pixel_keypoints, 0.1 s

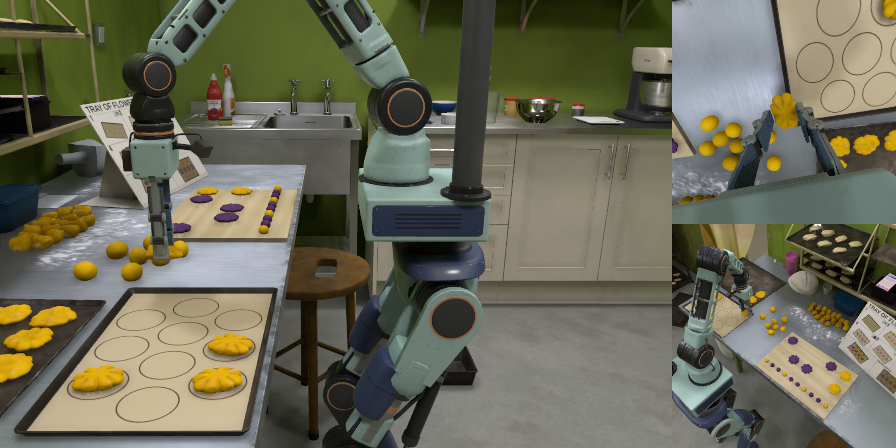R -296 32 1010, -1 95 30, 11 30 -95, 41. Base. Camera 419, 1 -96 -29

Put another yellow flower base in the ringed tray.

R311436445320533450314553442 B500500500
